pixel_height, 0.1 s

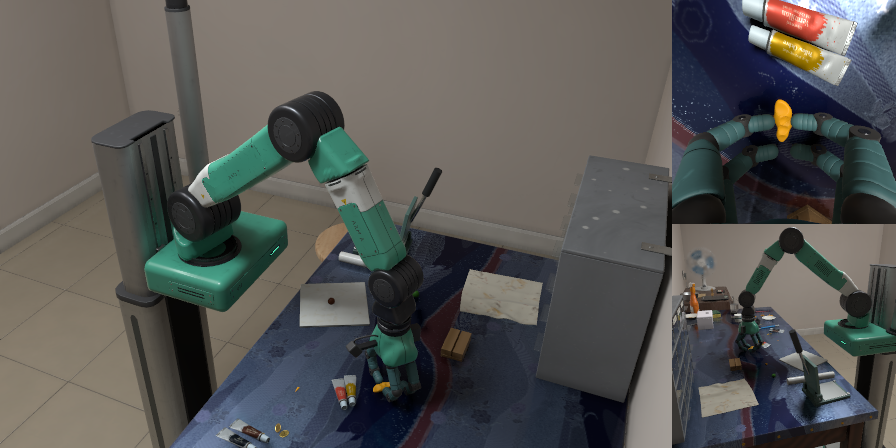R 95 917 906, 0 100 0, -39 0 92, 15, tips 18 -16 131, 18 15 131, -18 14 130, -18 -14 131. Camera 915, -1 52 85, 100 1 0

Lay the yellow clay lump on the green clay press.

R390384002500500500497t500500500i500497499m500498499r500503499
